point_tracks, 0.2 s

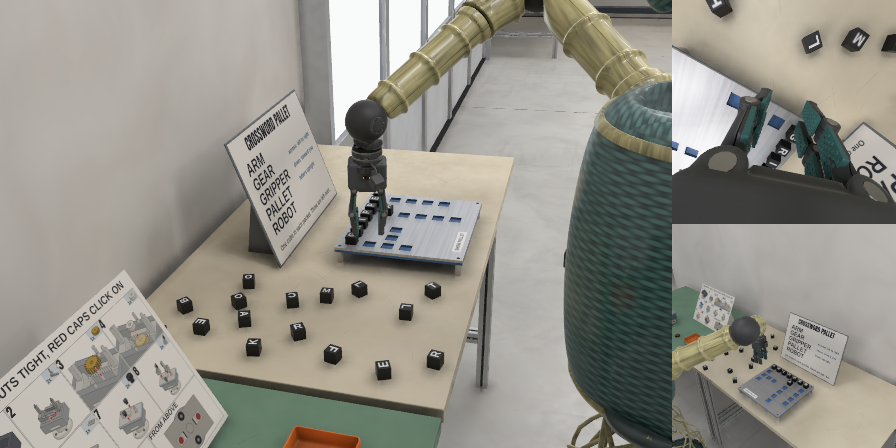R 70 -2 1636, 4 90 44, -100 1 6, 42. Base. Camera 833, -4 -90 -43
0: (366.3, 170.6, 1.584)
1: (381.8, 221.9, 1.634)
2: (353.1, 222.2, 1.638)
base: (0.000, 0.000, 0.000)

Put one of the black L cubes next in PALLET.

0: (361.2, 186.2, 1.546)
1: (376.1, 240.7, 1.586)
2: (348.5, 236.6, 1.608)
